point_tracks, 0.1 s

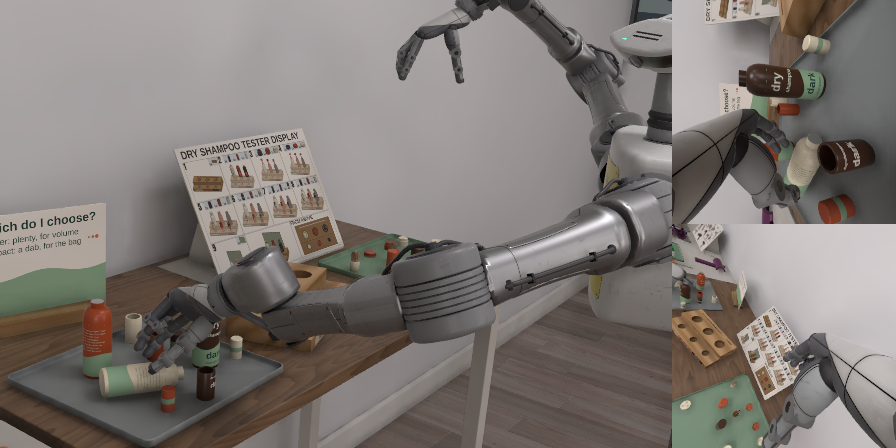R 203 -315 1899, -7 96 28, -100 -8 0, 104, tips 9 -10 133, 25 112 135, 6 113 135, -11 113 131. L -278 200 1356, -70 71 -9, 41 29 -86, 57, tips 13 -14 134, 26 -88 136, 6 -88 135, -11 -44 72. Base. Camera 1497, 7 -96 -28
0: (436.7, 17.0, 1.865)
1: (459.7, 77.0, 1.899)
2: (401.6, 72.5, 1.898)
3: (0.009, -0.010, 0.133)
4: (0.025, 0.112, 0.135)
5: (0.006, 0.113, 0.135)
6: (-0.011, 0.113, 0.131)
10: (207.6, 298.2, 1.367)
11: (157.6, 366.1, 1.323)
12: (145.8, 344.7, 1.390)
13: (0.013, -0.014, 0.134)
14: (0.026, -0.088, 0.136)
15: (0.006, -0.088, 0.135)
16: (-0.011, -0.044, 0.072)
base: (0.000, 0.000, 0.000)

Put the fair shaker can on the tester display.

0: (436.5, 17.0, 1.865)
1: (459.6, 77.0, 1.899)
2: (401.5, 72.5, 1.898)
5: (0.007, 0.113, 0.135)
10: (206.4, 310.4, 1.372)
11: (156.4, 378.4, 1.328)
12: (144.7, 356.4, 1.395)
13: (0.013, -0.015, 0.134)
16: (-0.010, -0.044, 0.072)
base: (0.000, 0.000, 0.001)
